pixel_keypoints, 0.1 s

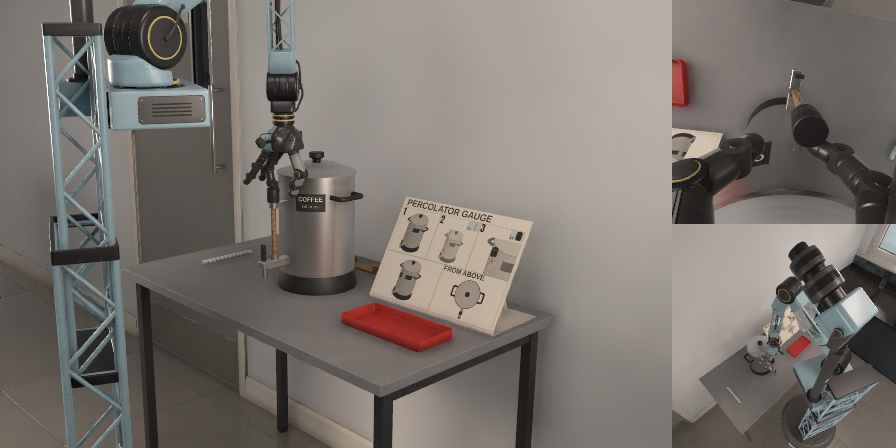R -141 -98 2259, 0 97 26, -74 -17 65, 43, tips 0 -32 175, 30 121 160, 0 34 179, -30 122 159. Base. Camera 1519, 0 -97 -24

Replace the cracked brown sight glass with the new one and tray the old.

R437383488445451489431447487t500500500i500503497m500496499r500502499 B500500500
